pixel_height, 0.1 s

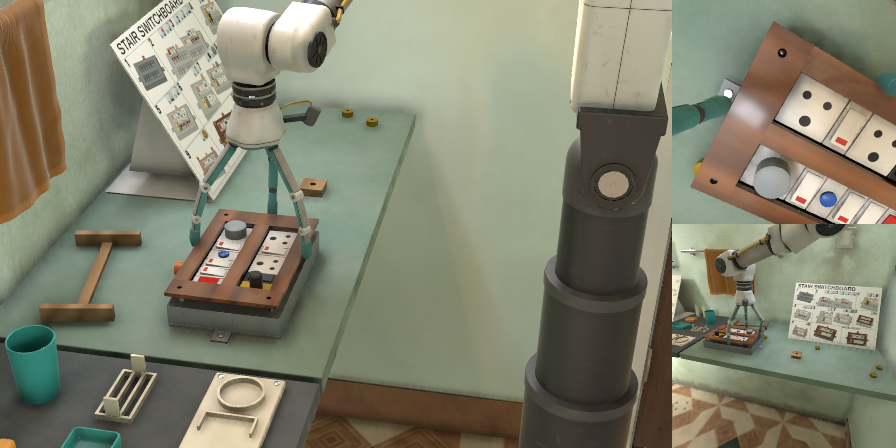R -114 723 1264, 0 100 -1, -23 -1 -97, 150, tips 0 -55 200, 79 45 200, -85 49 198. Base. Camera 779, 0 49 87, 100 1 0

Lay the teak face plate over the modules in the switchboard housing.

R261230053500500500485t500504500i480496504m519495505 B500500500
